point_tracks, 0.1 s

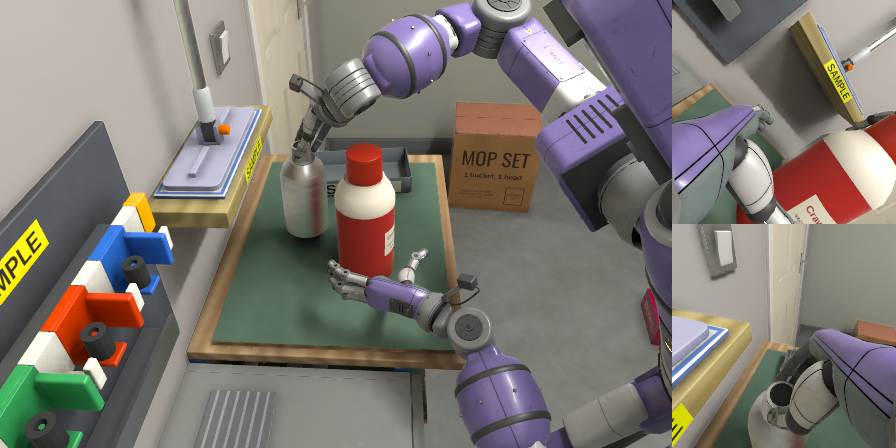R -66 -150 999, -45 67 59, 9 -62 78, 30, tips 15 24 124, 22 69 126, 4 70 125, -12 63 122. L 72 55 933, -17 -61 77, 98 -14 10, 96, tips 15 36 106, 21 -130 107, 4 -131 108, -13 -131 105. Base. Camera 1575, -5 -78 -63
0: (328.3, 93.5, 0.929)
1: (298.3, 151.4, 0.980)
2: (302.2, 138.0, 1.019)
3: (0.015, 0.024, 0.124)
4: (0.022, 0.069, 0.126)
5: (0.004, 0.070, 0.125)
6: (-0.012, 0.063, 0.122)
10: (392.5, 302.8, 0.840)
11: (407.1, 249.0, 0.939)
12: (343.6, 258.7, 0.927)
13: (0.015, 0.036, 0.106)
14: (0.021, -0.130, 0.107)
15: (0.004, -0.131, 0.108)
16: (-0.013, -0.131, 0.105)
base: (0.000, 0.000, 0.000)

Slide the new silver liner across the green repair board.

0: (338.1, 85.4, 0.953)
1: (308.9, 140.2, 1.010)
2: (311.3, 131.2, 1.038)
3: (0.019, 0.064, 0.108)
4: (0.020, 0.043, 0.116)
5: (0.005, 0.056, 0.120)
10: (392.6, 302.8, 0.840)
11: (407.1, 249.0, 0.938)
12: (343.6, 258.7, 0.927)
13: (0.014, 0.037, 0.106)
